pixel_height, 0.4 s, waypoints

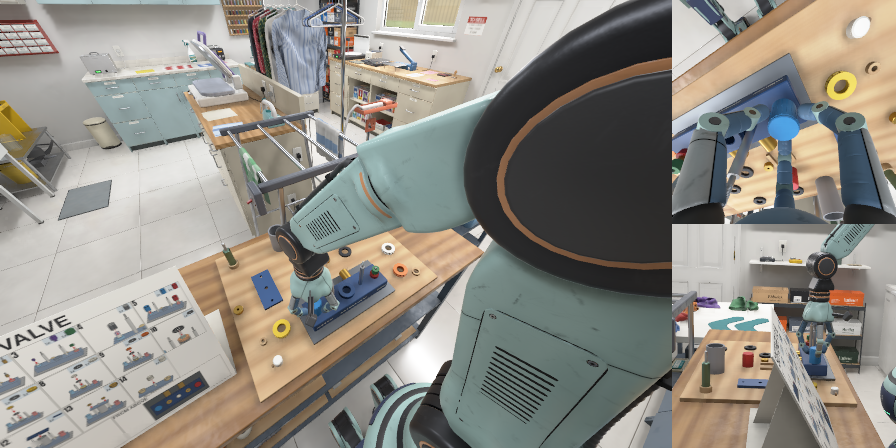R -54 537 266, 0 100 0, -91 0 42, 40, tips 0 -28 146, 24 12 146, -24 15 146. Base. Camera 634, 0 69 72, 100 0 0

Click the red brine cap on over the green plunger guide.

R313301110500500500504t500499500i501502501m498500501 B500500500
